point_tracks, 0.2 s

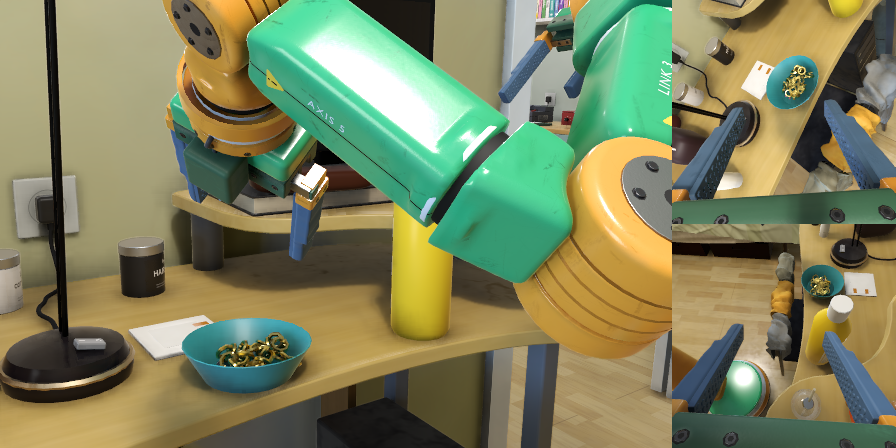R 234 -155 772, -59 72 -36, -59 -8 81, 80. L -66 -7 517, -9 43 90, 86 49 -14, 80. Camera 313, 1 -98 -22
0: (587.7, 23.4, 0.815)
1: (577.6, 84.2, 0.732)
2: (504.9, 91.0, 0.812)
10: (244.2, 126.9, 0.409)
11: (304.5, 246.1, 0.509)
12: (194.7, 182.5, 0.524)

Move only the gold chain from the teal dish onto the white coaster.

0: (588.0, 23.4, 0.815)
1: (577.9, 84.3, 0.732)
2: (505.2, 90.9, 0.812)
10: (260.8, 162.7, 0.430)
11: (294.2, 276.5, 0.531)
12: (203.0, 194.4, 0.545)
